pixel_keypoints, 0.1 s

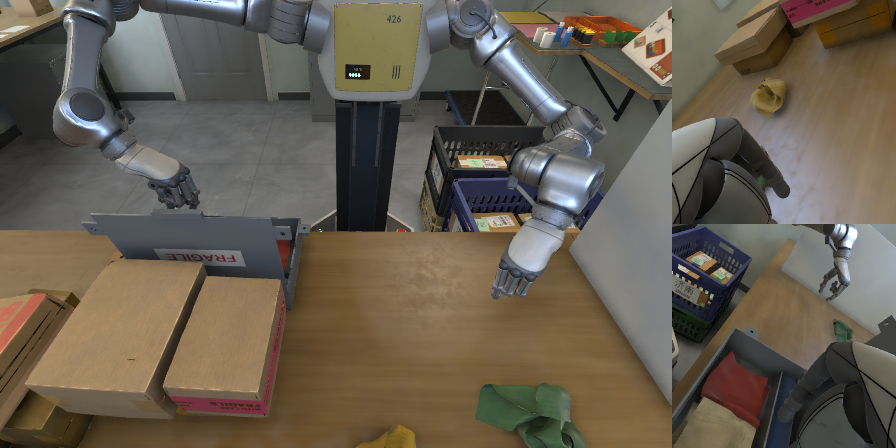R -335 -42 745, 1 72 69, 98 12 -14, 19, tips 14 26 135, 17 76 135, 6 47 81, -11 43 71. L 329 121 682, 1 72 70, 63 -54 56, 19, tips 15 -26 134, 16 -76 136, 7 -47 80, -11 -44 71. Base. Camera 682, -1 -72 -69

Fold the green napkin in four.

R326399500338468499353471501t500500500i499500500m500500500r500500500 L686543469666592477661618467t500501500i500499500m500500500r500500500 B500500500
